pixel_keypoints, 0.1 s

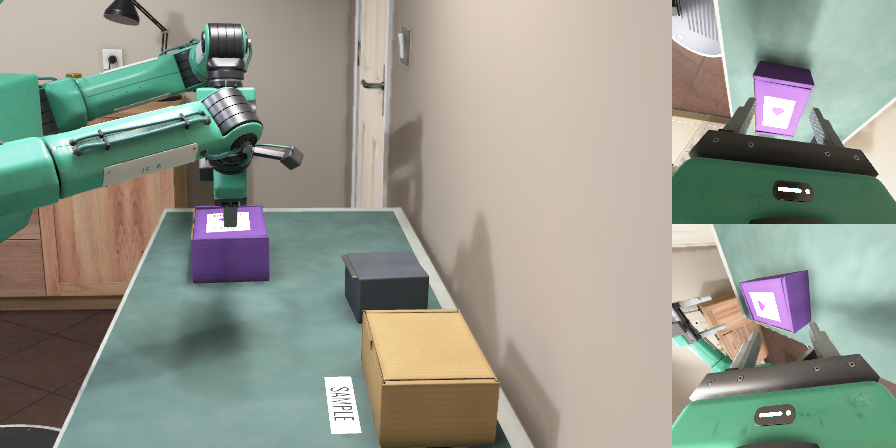R -168 -41 1290, -12 47 87, 8 88 -46, 70. L -206 -137 1560, 2 100 5, 99 -3 13, 80. Base. Camera 518, 2 -96 -29

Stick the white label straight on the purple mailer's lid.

done
